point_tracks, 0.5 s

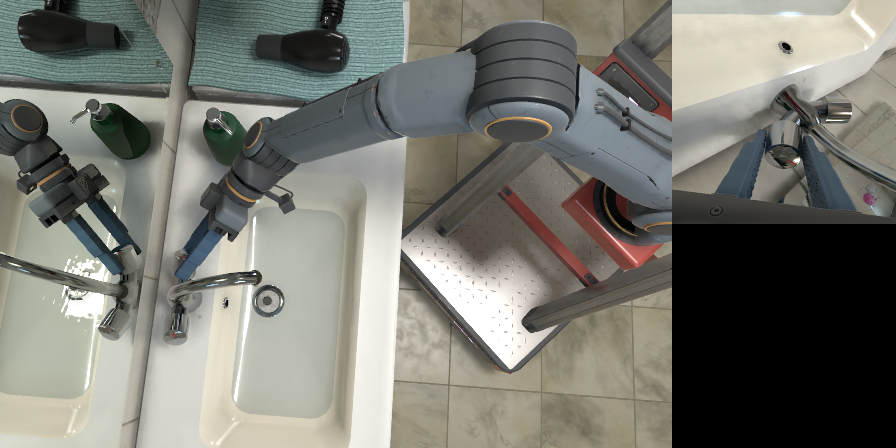R -268 70 969, -62 71 34, 13 52 -84, 44. Camera 1853, 0 -19 -98
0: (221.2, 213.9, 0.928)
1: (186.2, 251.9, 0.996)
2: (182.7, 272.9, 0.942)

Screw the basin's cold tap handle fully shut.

0: (222.3, 213.0, 0.932)
1: (186.7, 248.9, 1.006)
2: (185.7, 277.3, 0.935)
